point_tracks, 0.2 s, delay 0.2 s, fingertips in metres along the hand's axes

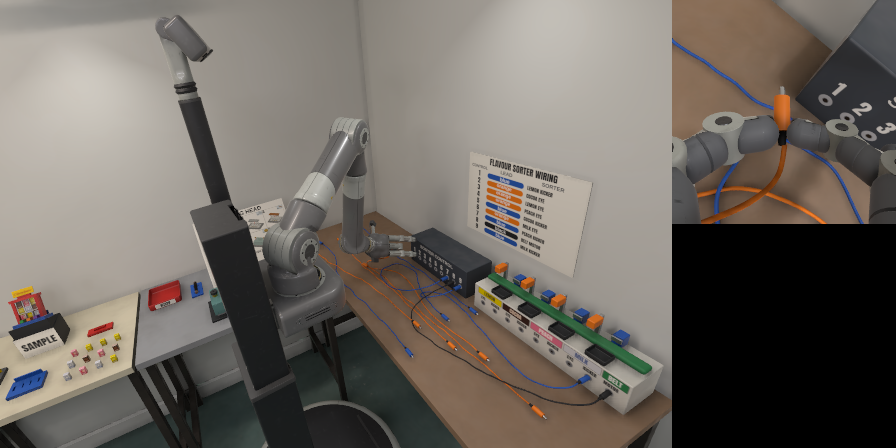R 242 106 1474, 66 15 74, 75 -14 -64, 5, tips 0 -16 158, 30 95 176, 0 12 160, -30 95 176. Base. Camera 882, -14 -88 -45
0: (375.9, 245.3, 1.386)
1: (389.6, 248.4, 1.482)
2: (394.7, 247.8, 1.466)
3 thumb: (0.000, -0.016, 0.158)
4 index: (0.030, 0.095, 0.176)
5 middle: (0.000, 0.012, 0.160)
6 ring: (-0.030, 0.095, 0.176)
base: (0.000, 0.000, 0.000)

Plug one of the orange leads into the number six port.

0: (384.6, 252.4, 1.351)
1: (405.2, 258.4, 1.420)
2: (408.7, 258.3, 1.404)
3 thumb: (0.000, -0.009, 0.154)
5 middle: (0.000, 0.002, 0.154)
